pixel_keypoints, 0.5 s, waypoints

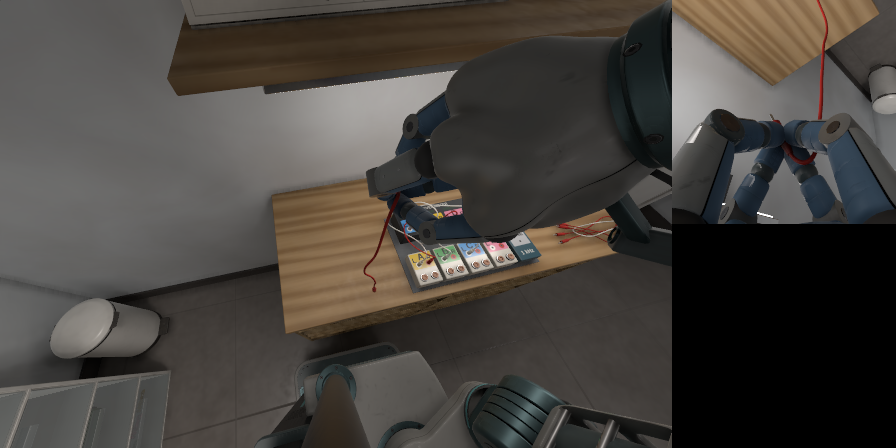R 67 -37 237, -35 7 93, -93 13 -36, 5, tips 0 -12 155, 12 0 158, 0 12 157, -11 0 158. Base. Head 78 60. Camera 695, 0 -50 -87

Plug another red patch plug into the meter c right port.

R630342579539423537524425544t500518489i466500475m500469477r534500475 B500500500
